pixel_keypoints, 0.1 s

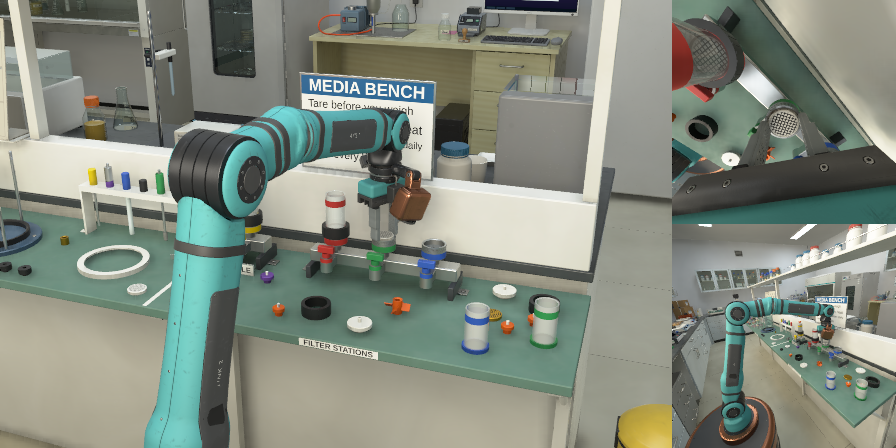R 103 15 1729, 1 92 38, 78 -25 57, 40. Camera 796, -1 -92 -38

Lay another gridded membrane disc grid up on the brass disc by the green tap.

R547431500534517499559504502
